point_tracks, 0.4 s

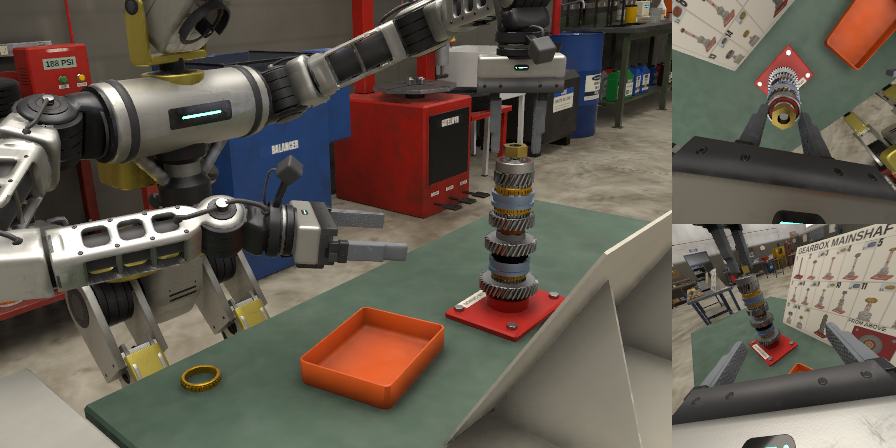R 63 14 822, 98 5 19, 16 32 -93, 110. L 251 -112 894, 3 94 33, -98 -3 20, 43. Base. Camera 1217, -4 -94 -33
0: (291.2, 229.2, 0.799)
1: (373.0, 218.1, 0.883)
2: (396.7, 252.2, 0.761)
10: (519.8, 54.4, 0.855)
11: (491.4, 142.7, 0.900)
12: (538.3, 143.1, 0.887)
base: (0.000, 0.000, 0.000)

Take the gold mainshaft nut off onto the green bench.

0: (291.1, 229.2, 0.799)
1: (372.9, 218.0, 0.883)
2: (396.7, 252.2, 0.761)
10: (520.0, 54.8, 0.856)
11: (499.1, 139.7, 0.921)
12: (531.7, 147.0, 0.868)
